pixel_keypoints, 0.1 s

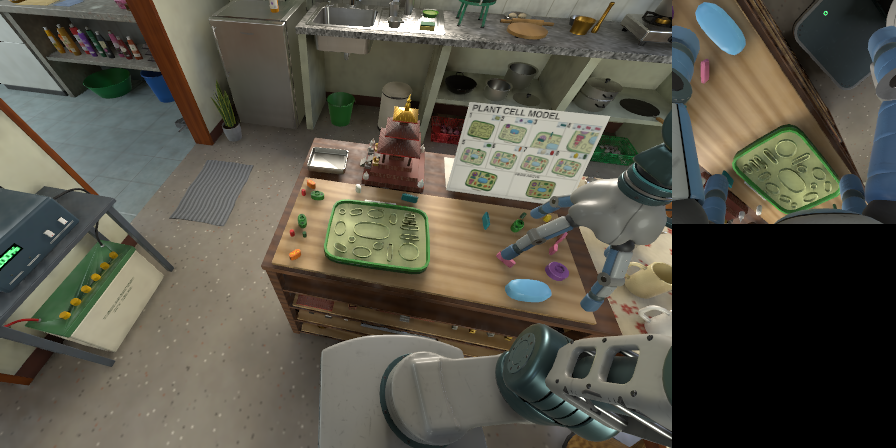R 405 51 488, 0 60 80, -100 0 0, 160, tips 0 -93 158, 93 0 158, 0 93 158, -93 0 158. Base. Camera 742, 0 -60 -80

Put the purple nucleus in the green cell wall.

R778477500i500500500r500500500 B513500458
